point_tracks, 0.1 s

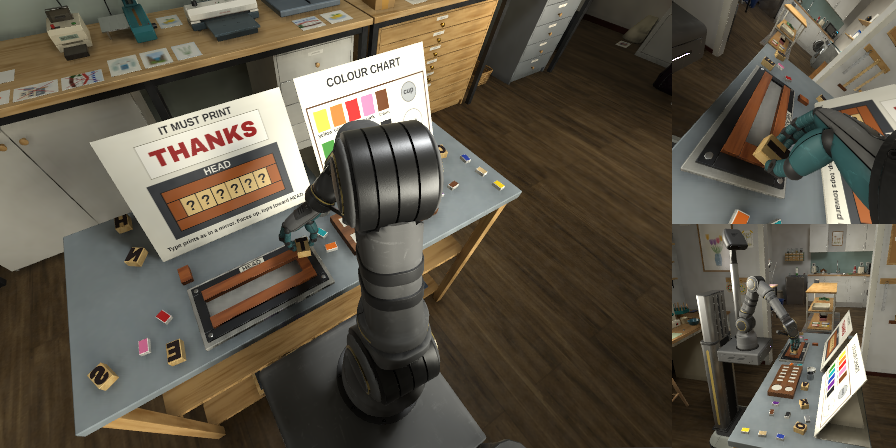R -78 46 698, 3 67 74, -97 19 -14, 26, tips 12 19 105, 18 58 105, 3 58 105. Base. Camera 666, 0 -60 -80
0: (294.0, 205.6, 0.609)
1: (310.8, 241.1, 0.701)
2: (290.7, 245.2, 0.695)
3: (0.012, 0.019, 0.105)
4: (0.018, 0.058, 0.105)
5: (0.003, 0.058, 0.105)
base: (0.000, 0.000, 0.000)

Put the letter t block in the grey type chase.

0: (279.5, 219.7, 0.598)
1: (296.0, 253.3, 0.691)
2: (283.0, 259.2, 0.682)
3: (0.013, 0.025, 0.104)
4: (0.018, 0.053, 0.104)
5: (0.004, 0.057, 0.105)
